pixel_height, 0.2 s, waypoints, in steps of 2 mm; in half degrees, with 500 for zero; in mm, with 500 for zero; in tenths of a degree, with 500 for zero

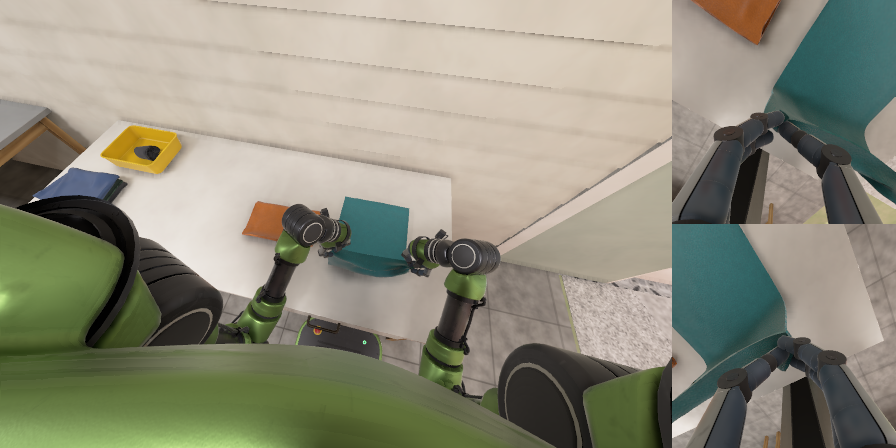R 235 665 221, 1 100 5, 77 2 -63, 0, tips 0 -3 146, 12 2 147, -12 12 147. L -2 656 270, 1 100 6, 96 -3 29, 0, tips 0 3 145, 12 -9 148, -12 -18 145. Base. Camera 1658, 0 88 48, 100 0 0

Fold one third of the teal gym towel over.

R410272487495500501500t500509496i500492496m500492497 L333257491495500501500t500492496i500511496m500500500 B500500500
